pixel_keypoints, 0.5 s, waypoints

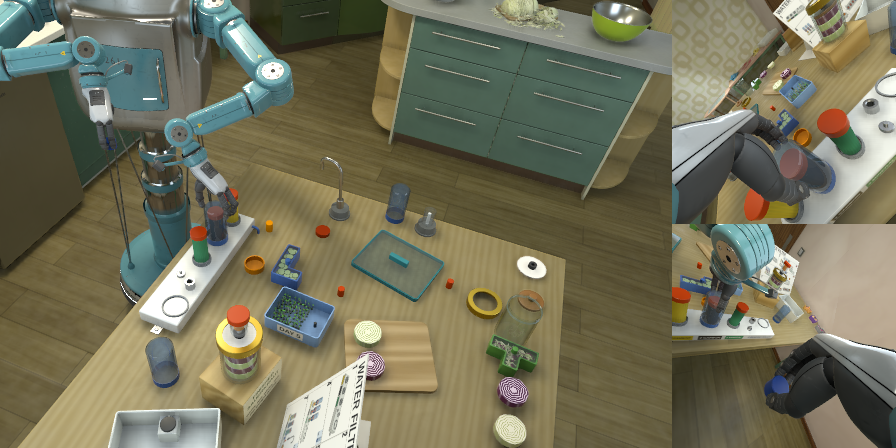R -589 -217 1401, -9 72 69, 26 69 -68, 22, tips 15 25 124, 21 63 125, 4 62 125. L -324 -40 1432, -9 72 69, -89 -37 27, 64, tips 16 -7 124, 21 -86 125, 4 -86 125. Base. Camera 1146, 9 -72 -69

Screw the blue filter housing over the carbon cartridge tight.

R266315500275370496275379504t501515496i500489496m501494497 L376424500369469499390483501t500490500i501509500m500509500 B500500500
